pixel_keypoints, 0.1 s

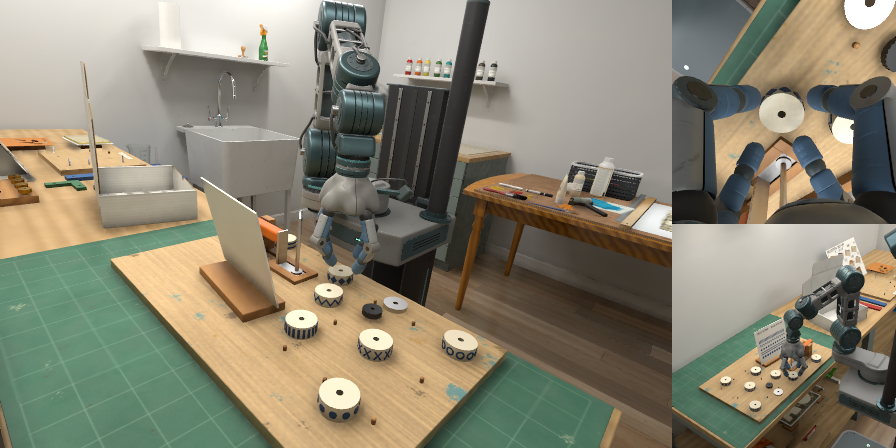R 12 61 725, -10 93 35, -75 16 -64, 47, tips 0 -41 157, 41 0 158, 0 25 153, -41 0 157. Base. Camera 374, 10 -93 -34

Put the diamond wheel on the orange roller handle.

R512455500520540505489553494t500500500i500500500m500514504r500500500 B500500500
